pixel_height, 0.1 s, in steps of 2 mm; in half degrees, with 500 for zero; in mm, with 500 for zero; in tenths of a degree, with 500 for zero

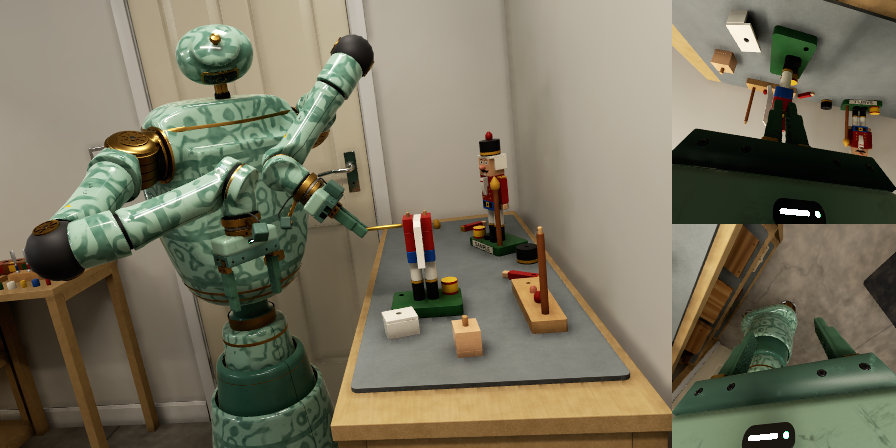R -196 313 868, -1 100 1, -72 0 -69, 81. L 12 259 1015, 70 71 -13, 18 0 98, 6. Base. Camera 1255, -4 23 97, 99 15 0

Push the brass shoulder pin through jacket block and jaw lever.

R255294471 L364229498500500500494 B500500500
